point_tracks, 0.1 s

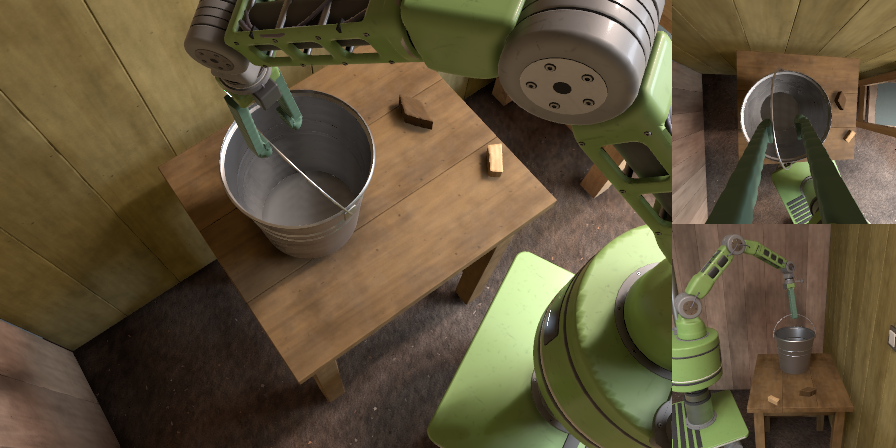R -100 -153 1015, 8 21 98, 71 -70 9, 45. Camera 1997, -5 -39 -92
0: (259.0, 99.7, 0.898)
1: (259.1, 142.8, 1.012)
2: (287.8, 115.6, 1.018)

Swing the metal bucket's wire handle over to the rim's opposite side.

0: (289.0, 72.4, 0.910)
1: (279.5, 124.7, 1.017)
2: (308.7, 100.6, 1.031)
